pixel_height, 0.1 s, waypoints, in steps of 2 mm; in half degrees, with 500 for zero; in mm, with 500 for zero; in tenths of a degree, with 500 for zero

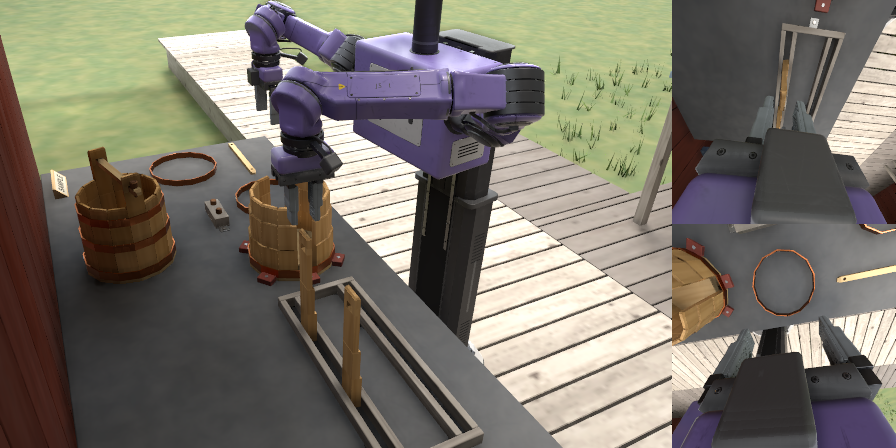R -162 542 1416, 0 100 0, -43 0 90, 94. L -49 519 877, 0 100 0, 92 0 38, 30. Base. Camera 1595, 1 52 85, 100 -1 0

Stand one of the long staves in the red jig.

R268112526 L303232520500493500500 B501500500
